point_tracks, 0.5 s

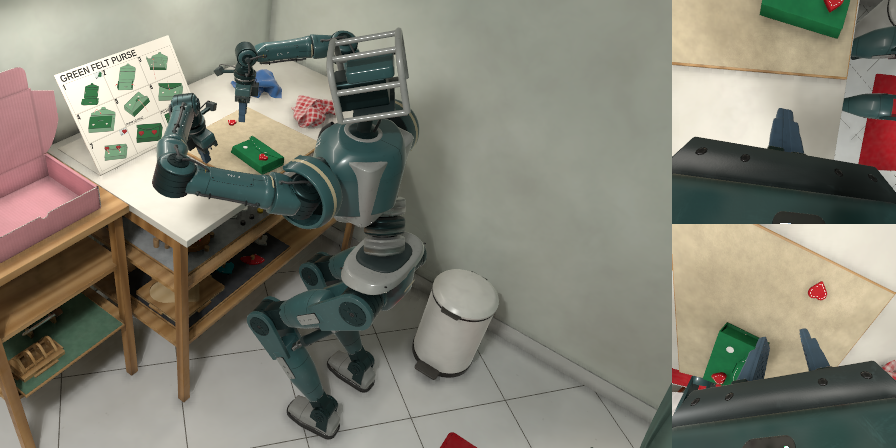R -304 -358 2006, -15 76 64, -1 -65 76, 44. L -377 -191 1787, 9 57 82, 74 52 -44, 0. Base. Camera 1154, 14 -75 -64
0: (243.6, 79.7, 1.929)
1: (240.7, 118.1, 1.981)
2: (242.7, 108.2, 2.030)
10: (193.8, 128.1, 1.689)
11: (207.3, 158.6, 1.782)
12: (202.8, 155.4, 1.791)
base: (0.000, 0.000, 0.000)

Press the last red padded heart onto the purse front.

0: (234.2, 77.3, 1.996)
1: (227.1, 113.2, 2.051)
2: (237.7, 105.6, 2.097)
10: (193.7, 128.1, 1.689)
11: (207.3, 158.6, 1.782)
12: (202.8, 155.3, 1.791)
